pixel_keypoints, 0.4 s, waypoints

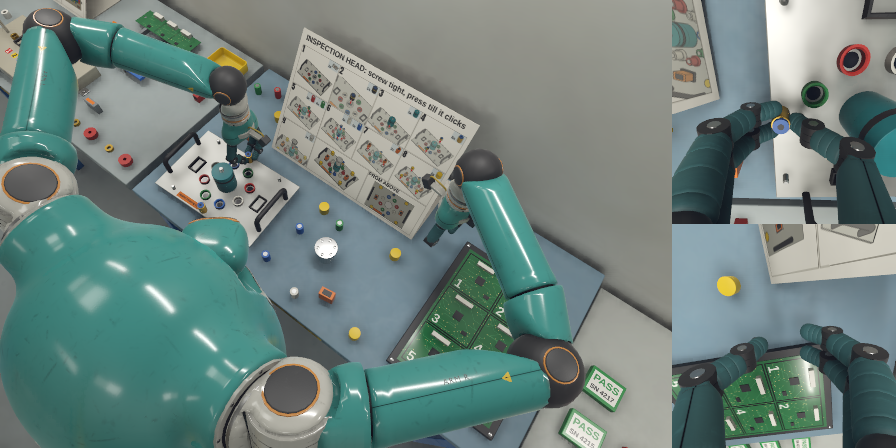R 219 17 881, -2 43 90, 71 -64 32, 30, tips 0 -24 145, 12 23 147, -12 23 147. L -212 -164 1023, -2 43 90, -62 71 -35, 5, tips 0 12 144, 12 -10 146, -12 -11 146. Base. Camera 897, 2 -43 -90

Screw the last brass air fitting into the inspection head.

R620471500597520501610501499t500501500i500500500m500500500 L402349501404398503418395498t500502500i500498500m500498500 B500500500
